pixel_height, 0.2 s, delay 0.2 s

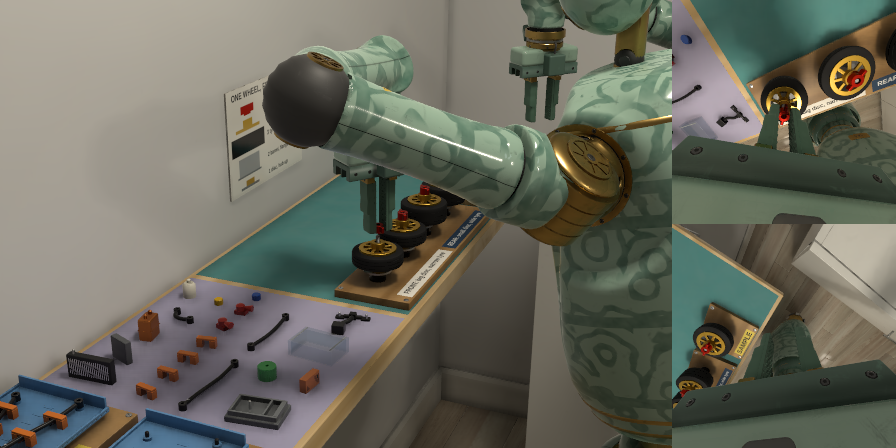R 361 428 1646, 0 100 0, 94 0 35, 29. L 50 461 1201, 0 100 0, 89 0 47, 14. Camera 558, -1 36 93, 100 1 0

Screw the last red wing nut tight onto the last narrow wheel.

R539113130 L376228087500500500494
